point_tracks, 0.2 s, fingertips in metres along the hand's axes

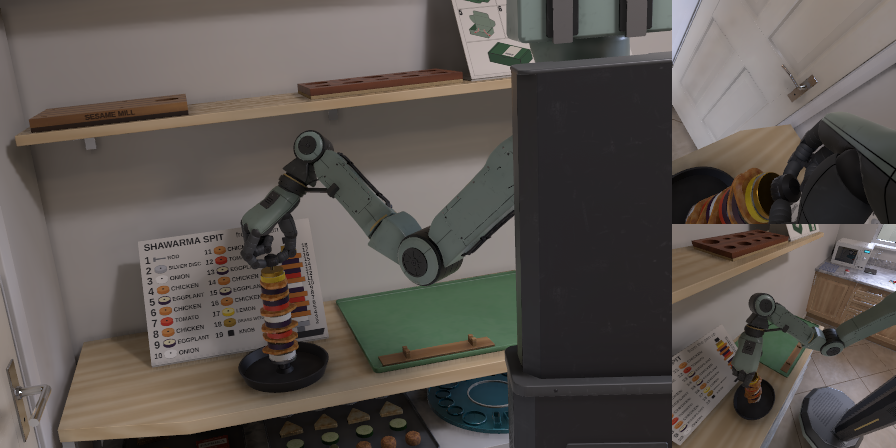R -140 88 1511, 0 91 41, -84 22 -49, 12, tips 22 33 128, 24 76 130, 8 52 86, -13 48 76. Base. Camera 1617, -9 -96 -28
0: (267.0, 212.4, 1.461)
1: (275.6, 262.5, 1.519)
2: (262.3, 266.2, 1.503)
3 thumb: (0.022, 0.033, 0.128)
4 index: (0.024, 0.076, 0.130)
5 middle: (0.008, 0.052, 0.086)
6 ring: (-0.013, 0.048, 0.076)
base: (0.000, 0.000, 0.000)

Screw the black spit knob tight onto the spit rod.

0: (264.7, 212.7, 1.459)
1: (274.2, 263.2, 1.513)
2: (265.0, 264.8, 1.508)
3 thumb: (0.023, 0.043, 0.125)
4 index: (0.025, 0.066, 0.126)
5 middle: (0.008, 0.052, 0.082)
6 ring: (-0.013, 0.048, 0.074)
